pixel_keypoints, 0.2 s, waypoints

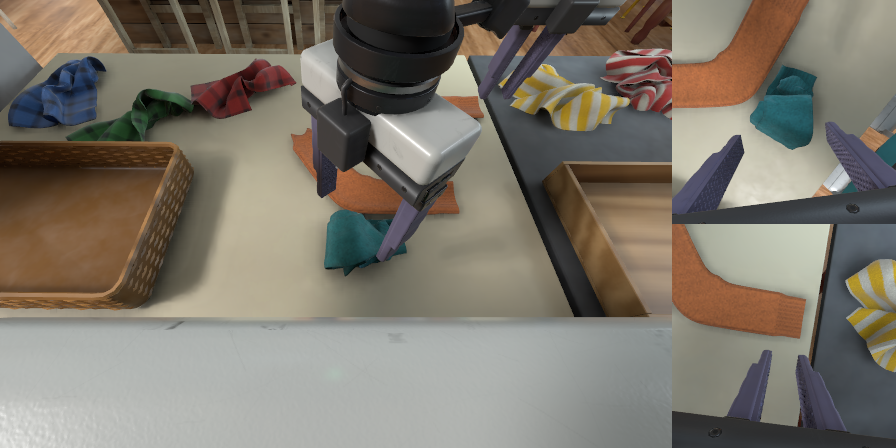R 275 -231 457, 0 35 94, 100 0 0, 30. L 23 -10 317, -5 49 87, 63 69 -35, 99. Base. Head 0 60. Camera 1145, 0 -50 -87

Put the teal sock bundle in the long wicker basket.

R711183499 L527368496545550479489431513 B500500500
